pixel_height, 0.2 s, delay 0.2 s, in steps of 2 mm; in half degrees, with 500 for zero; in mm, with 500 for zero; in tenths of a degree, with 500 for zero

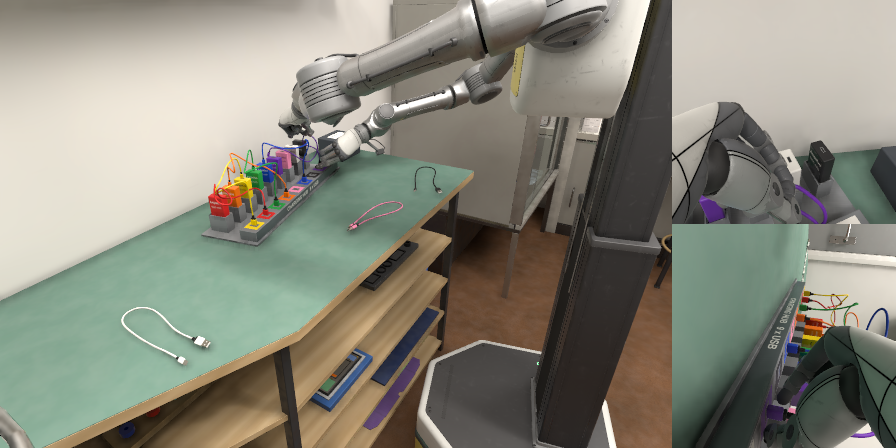R -69 501 1334, -83 52 20, -29 -9 -95, 11, tips 15 31 134, 16 70 136, 7 47 79, -11 44 70. L -116 394 1313, 26 82 51, 89 0 -46, 0, tips 19 -46 123, 20 -56 124, 7 -49 68, -11 -47 60. Base. Camera 1373, -2 48 88, 100 4 0

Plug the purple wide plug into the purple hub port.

R320163436500500500499t500500500i500499500m500500501r500500501 L304133490500500500501t505466479i506529476m500500500r500500500 B500500500
